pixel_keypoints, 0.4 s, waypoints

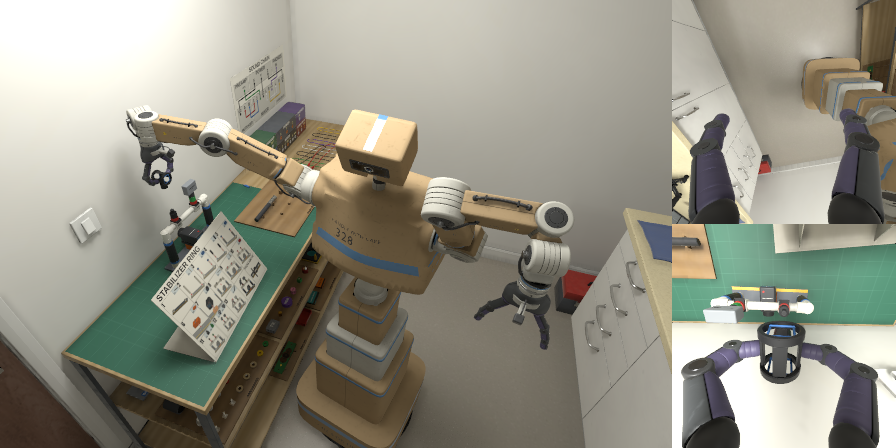R -608 -151 1389, -1 76 65, -36 60 -71, 36, tips 0 -30 130, 0 23 129. L 405 244 922, -1 76 65, -85 -34 39, 126, tips 0 75 146, 0 -74 147. Base. Camera 1164, 1 -76 -65

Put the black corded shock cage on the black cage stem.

R321415528335452524327461533t500514494i500480491 L689606500 B500500500
